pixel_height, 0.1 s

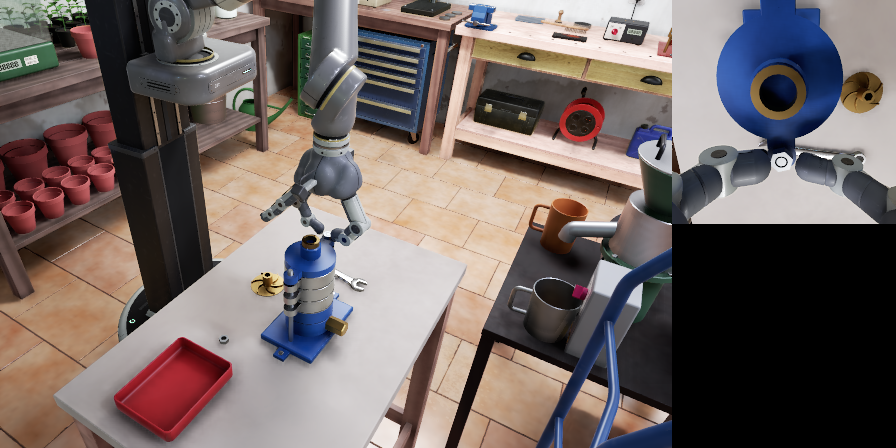R 9 531 715, 0 100 0, -83 0 56, 18, tips 0 -22 158, 30 120 161, 0 19 160, -30 122 159. Camera 713, 3 58 82, 100 -5 0

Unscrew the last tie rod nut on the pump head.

R327234182500553500500t500500500i500505495m500500500r500503497
